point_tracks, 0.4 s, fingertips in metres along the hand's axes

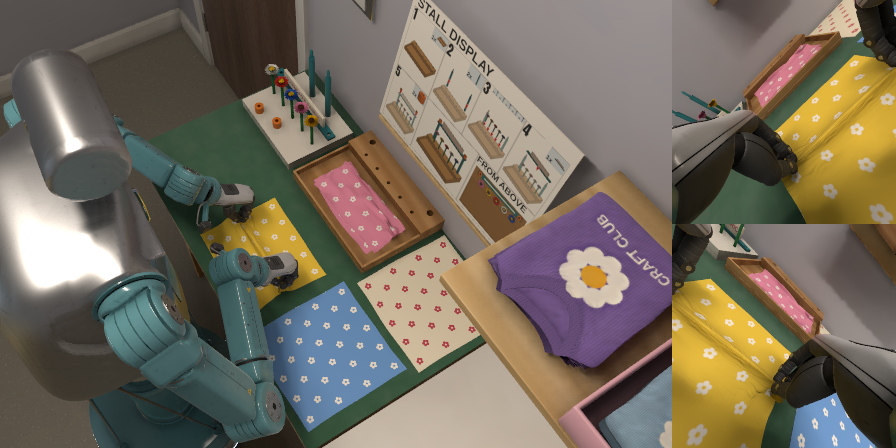R -126 130 1508, -2 51 86, 86 -43 27, 0, tips 17 41 123, 21 54 124, 4 47 125. L -226 -17 1596, -2 51 86, -86 43 -27, 0, tips 15 -38 124, 21 -47 125, 4 -45 125. Base. Camera 1399, 2 -51 -86
0: (276.5, 255.6, 1.405)
1: (275.8, 282.4, 1.506)
2: (283.6, 278.4, 1.511)
3 thumb: (0.017, 0.041, 0.123)
4 index: (0.021, 0.054, 0.124)
5 middle: (0.004, 0.047, 0.125)
10: (235.3, 188.3, 1.493)
11: (237.2, 217.7, 1.594)
12: (244.7, 214.1, 1.599)
13 thumb: (0.015, -0.038, 0.124)
14 index: (0.021, -0.047, 0.125)
15 middle: (0.004, -0.045, 0.125)
base: (0.000, 0.000, 0.000)

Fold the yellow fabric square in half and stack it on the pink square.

0: (276.0, 250.2, 1.384)
1: (275.7, 277.6, 1.485)
2: (283.6, 273.6, 1.490)
3 thumb: (0.020, 0.072, 0.107)
4 index: (0.020, 0.037, 0.115)
5 middle: (0.005, 0.036, 0.119)
10: (234.0, 182.3, 1.473)
11: (235.9, 212.3, 1.574)
12: (243.5, 208.8, 1.579)
13 thumb: (0.020, -0.070, 0.107)
14 index: (0.018, -0.025, 0.111)
15 middle: (0.005, -0.034, 0.118)
